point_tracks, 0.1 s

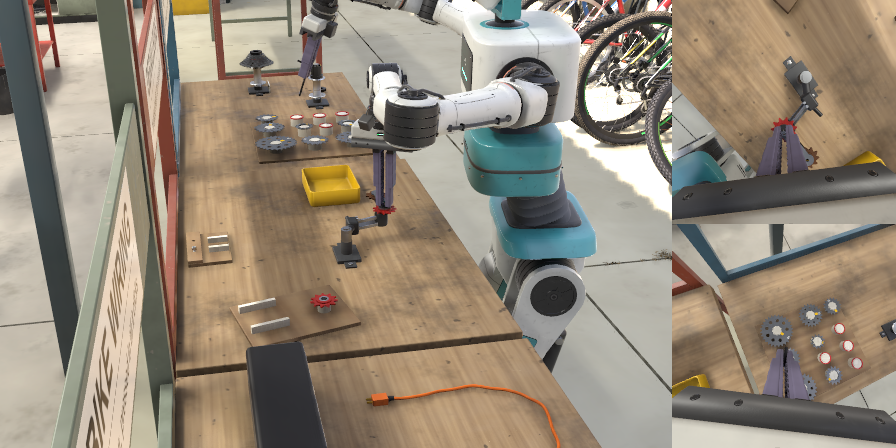R -84 -407 2263, -29 80 53, 38 -41 83, 4. L 102 -52 1769, 2 91 42, -94 -12 31, 9. Base. Camera 799, -2 -91 -42
0: (316.0, 30.2, 2.199)
1: (301.8, 72.4, 2.253)
2: (305.4, 70.1, 2.273)
10: (383.7, 144.3, 1.719)
11: (377.1, 197.6, 1.774)
12: (390.2, 199.2, 1.765)
base: (0.000, 0.000, 0.000)

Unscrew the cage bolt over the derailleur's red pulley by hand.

0: (316.1, 30.2, 2.199)
1: (302.1, 72.2, 2.254)
2: (305.2, 70.2, 2.271)
10: (383.9, 144.1, 1.720)
11: (373.6, 197.4, 1.775)
12: (394.1, 198.9, 1.765)
